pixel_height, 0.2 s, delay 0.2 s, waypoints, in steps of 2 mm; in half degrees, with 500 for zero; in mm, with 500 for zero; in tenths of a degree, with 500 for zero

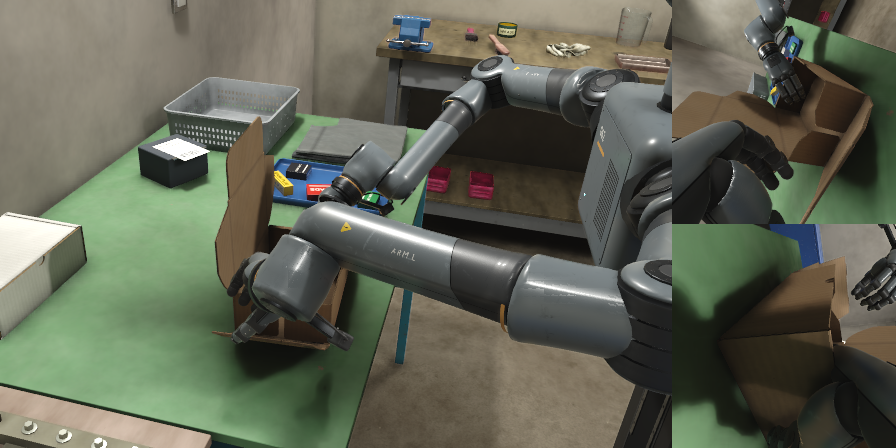R -37 661 1063, -64 77 6, -17 -7 -98, 6, tips 17 37 123, 25 61 123, 6 59 125, -14 61 120. L -92 547 712, -51 84 20, -16 13 -98, 45, tips 16 -16 123, 26 -77 125, 6 -78 125, -15 -78 121. Base. Camera 1548, 2 49 87, 100 -5 0

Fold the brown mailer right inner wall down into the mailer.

R297257438501499504494t502510496i500501500m500497498r500500500 L233367481511500497500t500501500i500500500m500500500r500500500 B500500500
